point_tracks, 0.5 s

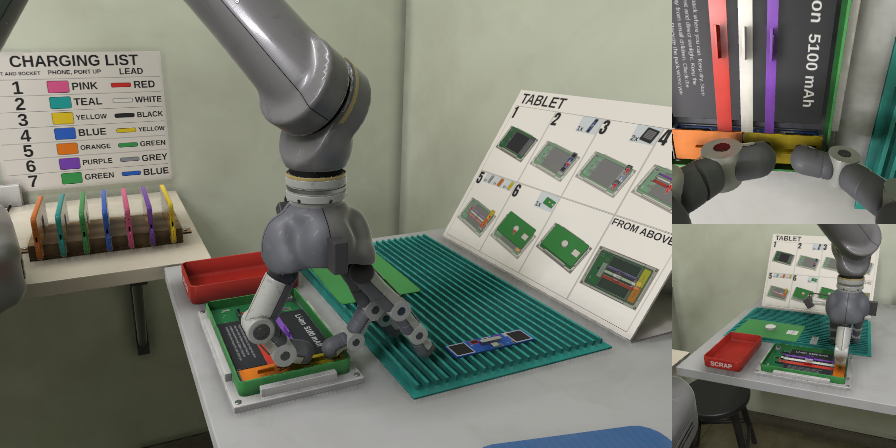R -19 143 614, 0 95 30, 93 -12 36, 10, tips 0 -18 158, 30 108 170, 0 15 160, -30 114 166. Camera 1152, 0 -95 -31
0: (316.0, 251.0, 0.578)
1: (304.2, 357.4, 0.609)
2: (330.0, 351.9, 0.620)
3: (0.000, -0.018, 0.158)
4: (0.030, 0.108, 0.170)
5: (0.000, 0.015, 0.160)
6: (-0.030, 0.114, 0.166)

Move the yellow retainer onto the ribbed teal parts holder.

0: (315.8, 244.3, 0.575)
1: (308.5, 350.5, 0.609)
2: (325.8, 346.9, 0.616)
3: (0.000, 0.007, 0.140)
4: (0.030, 0.106, 0.171)
5: (0.000, -0.023, 0.129)
6: (-0.030, 0.099, 0.175)
